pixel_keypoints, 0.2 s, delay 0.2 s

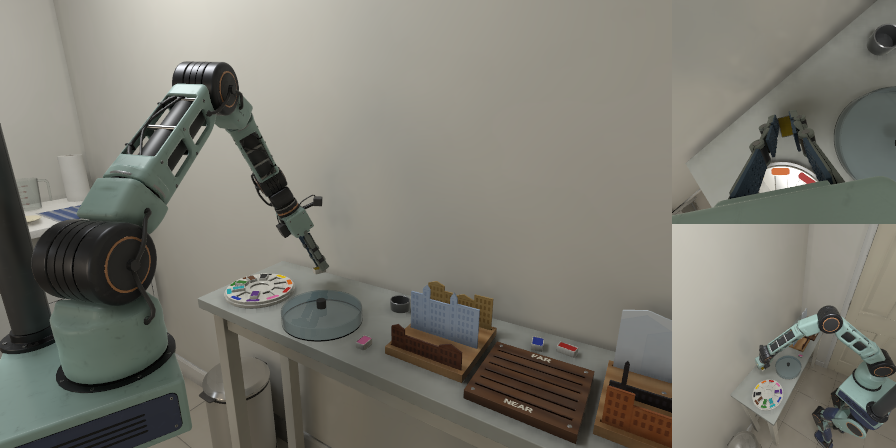R -47 109 1170, 44 79 43, 44 23 -87, 21. Base. Camera 504, -4 -96 -28

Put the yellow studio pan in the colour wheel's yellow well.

R435508501450552506457556517
